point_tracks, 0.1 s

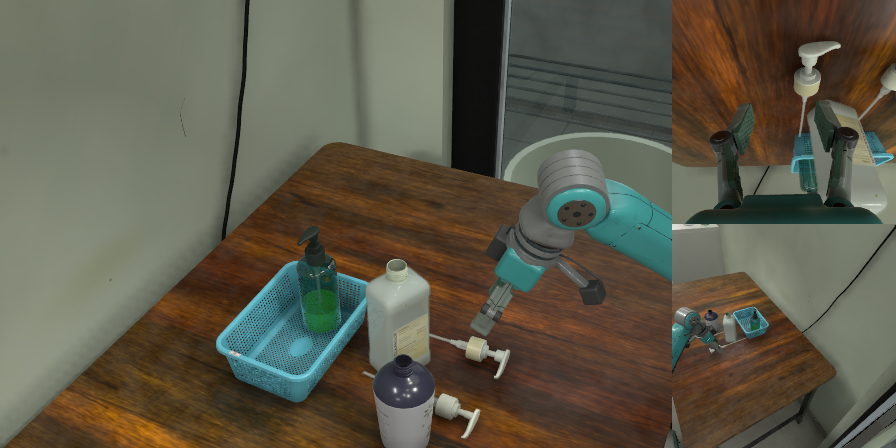R 211 114 1088, -27 66 70, -47 55 -69, 63. Camera 1576, -7 -80 -60
0: (528.7, 251.0, 1.003)
1: (500.0, 288.4, 1.116)
2: (479.7, 326.0, 1.059)

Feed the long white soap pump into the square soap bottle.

0: (532.7, 266.6, 0.981)
1: (502.8, 302.7, 1.094)
2: (482.8, 342.4, 1.037)
